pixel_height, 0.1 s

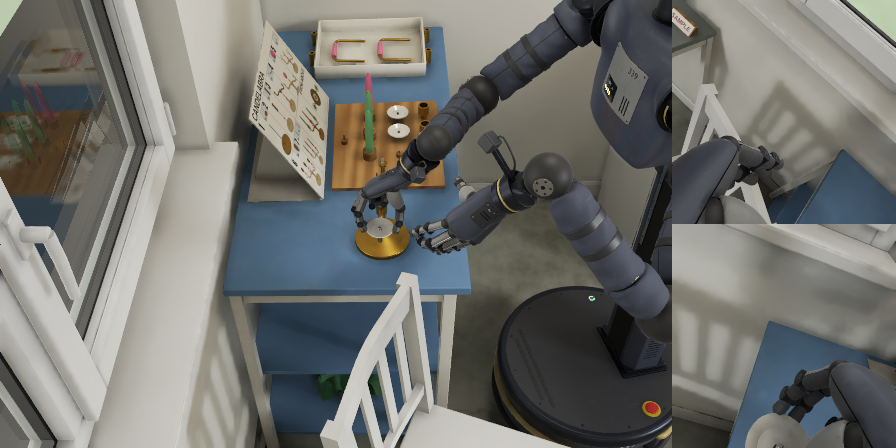R 23 1170 1128, -5 96 -28, -98 1 21, 52, tips 16 11 124, 24 77 125, 6 79 125, -10 41 59, -21 40 54. L 122 938 942, -39 55 74, 64 -42 65, 96, tips 15 12 123, 21 -106 124, 4 -106 125, -13 -107 122, -28 -104 102. Base. Camera 1332, -4 72 70, 100 6 0

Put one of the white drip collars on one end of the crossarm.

R378226159500500500485t499507500i500498500m500496500r500500500l500500500 L438207394 B500500500
